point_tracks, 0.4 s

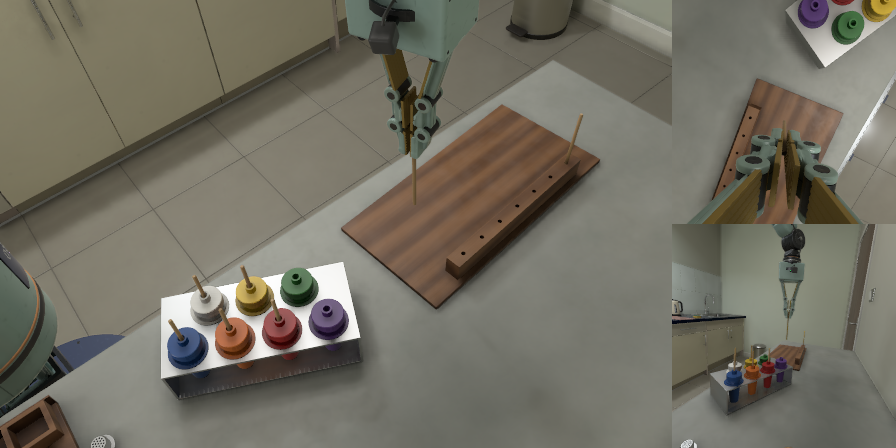R 102 -114 767, 12 60 79, -82 -39 42, 4. Base. Camera 1633, -9 -61 -79
0: (411.9, 60.3, 0.673)
1: (421.1, 138.9, 0.762)
2: (405.2, 133.0, 0.772)
base: (0.000, 0.000, 0.000)

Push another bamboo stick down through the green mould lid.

0: (334.5, 91.8, 0.648)
1: (350.2, 169.4, 0.738)
2: (337.1, 163.7, 0.747)
